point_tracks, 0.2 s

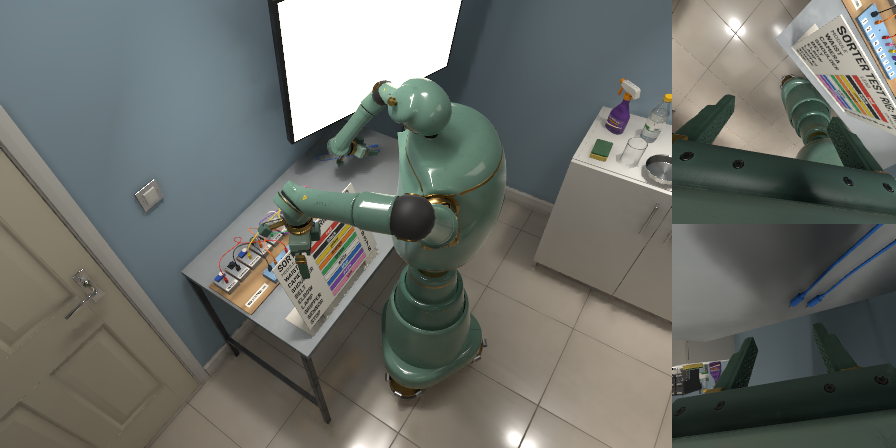R 146 -328 2091, 66 -6 75, -66 -53 54, 66. L -75 80 1231, 10 63 77, 3 -77 64, 110. Base. Camera 1487, -10 -63 -77
0: (350.8, 146.5, 2.002)
1: (375.2, 152.5, 2.068)
2: (361.5, 143.7, 2.114)
10: (298.8, 224.7, 1.139)
11: (307.7, 234.3, 1.272)
12: (304.4, 275.3, 1.189)
base: (0.000, 0.000, 0.000)

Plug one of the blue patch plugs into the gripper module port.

0: (352.1, 144.4, 2.027)
1: (376.3, 149.4, 2.094)
2: (362.5, 140.8, 2.139)
10: (298.9, 224.8, 1.139)
11: (307.7, 234.4, 1.272)
12: (304.5, 275.4, 1.189)
